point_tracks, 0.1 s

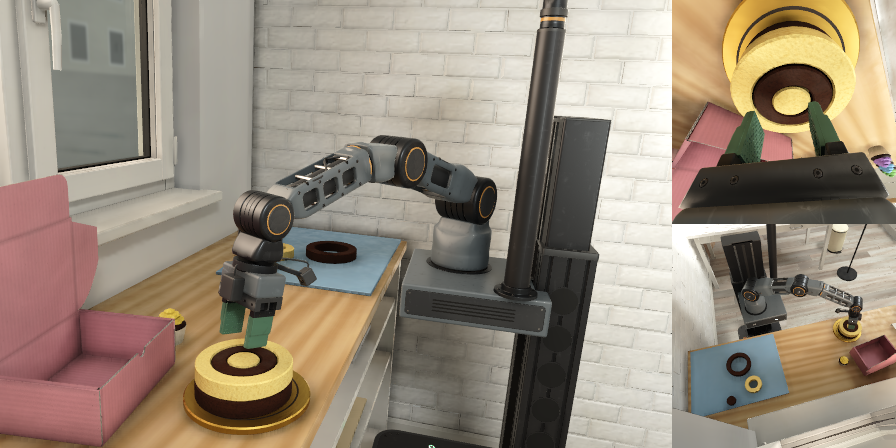R -145 170 841, -18 98 10, 71 20 -67, 54. Base. Camera 475, 5 -97 -23
0: (255.4, 257.2, 0.828)
1: (229.0, 323.5, 0.866)
2: (257.2, 339.5, 0.816)
base: (0.000, 0.000, 0.000)

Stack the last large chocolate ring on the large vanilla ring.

0: (266.4, 245.1, 0.872)
1: (240.0, 306.7, 0.918)
2: (267.9, 324.6, 0.854)
